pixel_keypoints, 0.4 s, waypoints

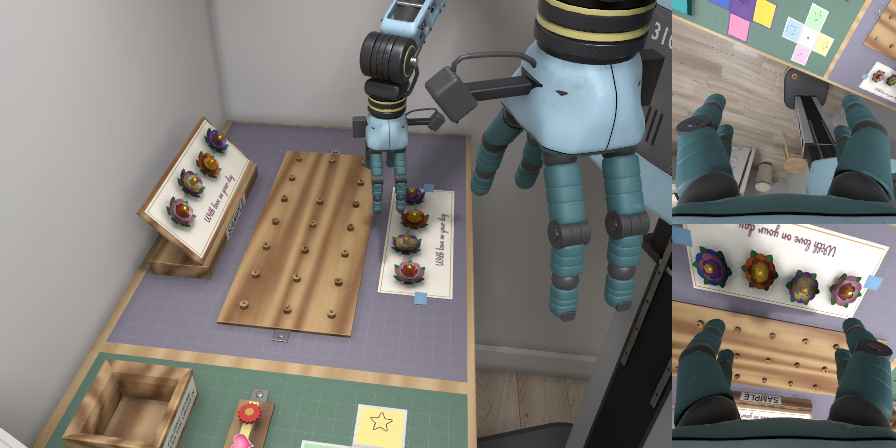R 81 -70 1049, 2 79 62, 5 61 -79, 112, tips 19 -66 131, 19 66 131, -19 66 131, -19 -66 131. L 144 3 434, 2 78 62, -20 -60 77, 112, tips 19 66 131, 19 -66 131, -19 -66 131, -19 66 131. Base. Camera 715, -2 -78 -62

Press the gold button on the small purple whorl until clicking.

done
